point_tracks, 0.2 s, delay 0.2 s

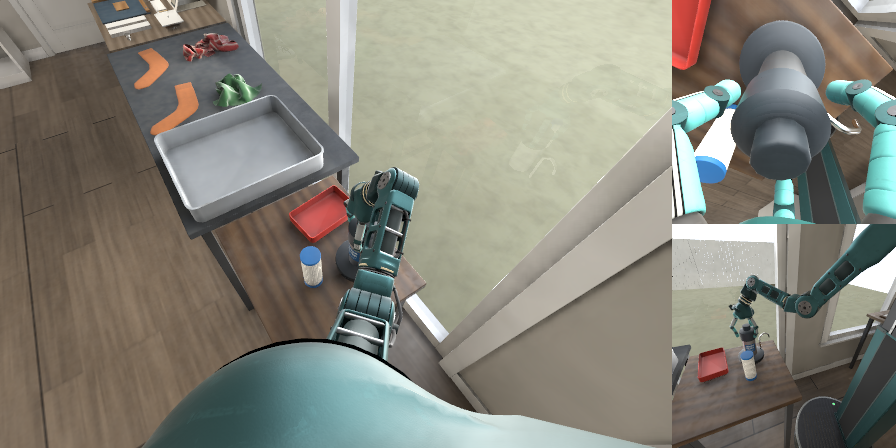R 76 18 854, 0 58 82, 64 62 -44, 86, tips 0 -52 152, 44 25 152, -45 26 152. Base. Head -14 55. Camera 875, 0 -57 -82
0: (367.5, 201.0, 0.756)
1: (350.5, 217.4, 0.877)
2: (377.8, 242.8, 0.830)
3: (0.000, -0.052, 0.152)
4: (0.044, 0.025, 0.152)
5: (-0.045, 0.026, 0.152)
base: (0.000, 0.000, 0.000)
head: (-0.243, 0.960)

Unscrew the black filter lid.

0: (367.0, 201.7, 0.756)
1: (360.8, 215.6, 0.882)
2: (365.9, 245.5, 0.827)
3: (0.000, -0.045, 0.152)
4: (0.039, 0.022, 0.152)
5: (-0.042, 0.024, 0.152)
